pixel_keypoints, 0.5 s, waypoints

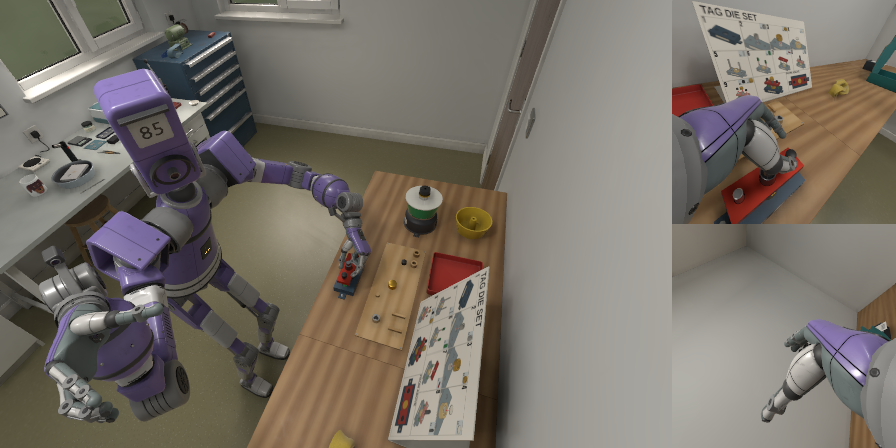R -250 153 406, 96 -6 -26, -16 67 -73, 96, tips 15 -12 123, 21 106 124, 4 106 125, -13 107 122. L 38 149 1113, -39 89 24, -73 -46 51, 21, tips 15 -22 125, 15 -73 125, 7 -43 70, -10 -40 65. Base. Camera 1009, -7 -69 -72

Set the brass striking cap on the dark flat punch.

R218683500 L539508532524557510538564514t500502500i500498500m499500504r500500500 B500500500
